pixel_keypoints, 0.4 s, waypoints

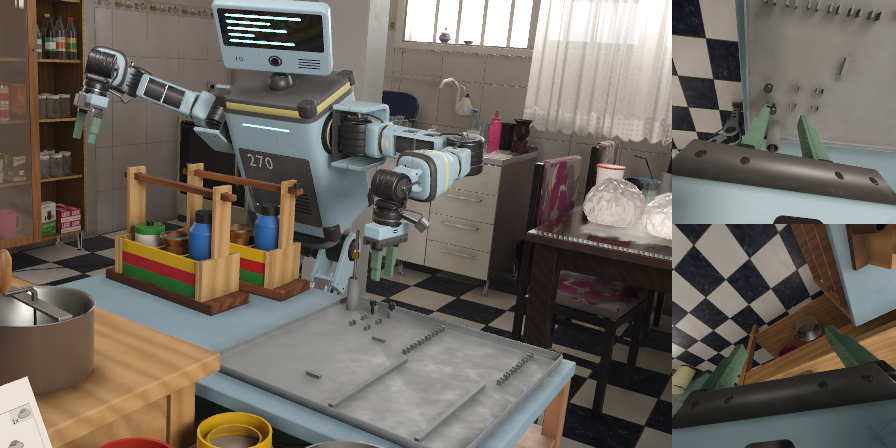R -702 -243 2022, -26 96 8, 59 22 -77, 110. L 107 114 1683, -8 96 25, -65 14 -75, 40. Base. Camera 1397, 7 -97 -23

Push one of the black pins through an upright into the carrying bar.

R259306500 L560524518549601517563593516 B500500500
